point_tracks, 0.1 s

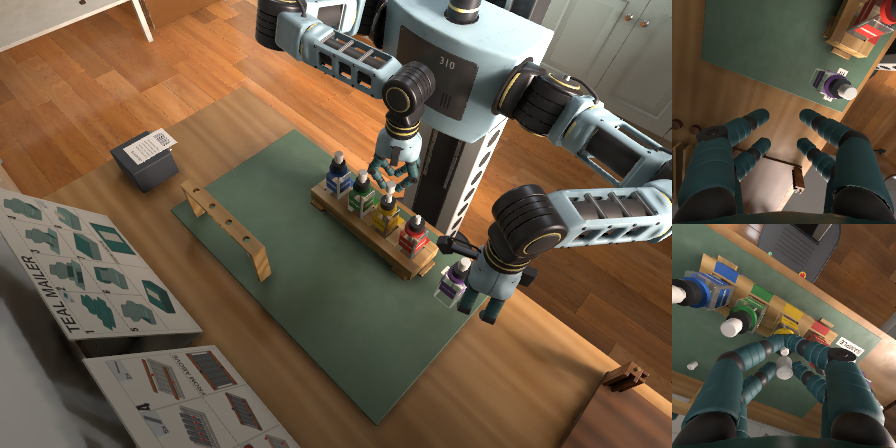R 118 -95 863, 0 57 82, 97 21 -14, 0, tips 18 -6 129, 19 7 128, -19 15 131, -19 -15 131. L 233 120 686, 0 56 83, 42 -75 51, 30, tips 19 24 131, 19 -23 131, -19 -23 131, -19 23 131. Base. Camera 1659, 1 -56 -83
0: (399.6, 134.1, 0.764)
1: (387.1, 176.3, 0.865)
2: (396.7, 178.2, 0.862)
3: (0.018, -0.006, 0.129)
4: (0.019, 0.007, 0.128)
5: (-0.019, 0.015, 0.131)
6: (-0.019, -0.015, 0.131)
10: (500.2, 260.5, 0.587)
11: (480.1, 283.5, 0.699)
12: (472.6, 309.2, 0.673)
13: (0.019, 0.024, 0.131)
14: (0.019, -0.023, 0.131)
15: (-0.019, -0.023, 0.131)
16: (-0.019, 0.023, 0.131)
base: (0.000, 0.000, 0.000)

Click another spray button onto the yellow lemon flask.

0: (400.0, 134.9, 0.765)
1: (387.6, 176.9, 0.865)
2: (397.1, 178.9, 0.863)
3: (0.018, 0.000, 0.126)
4: (0.019, -0.003, 0.123)
5: (-0.019, -0.005, 0.122)
6: (-0.019, 0.004, 0.122)
10: (500.5, 260.7, 0.587)
11: (480.3, 283.5, 0.699)
12: (472.7, 309.5, 0.673)
13: (0.019, 0.023, 0.131)
16: (-0.019, 0.022, 0.131)
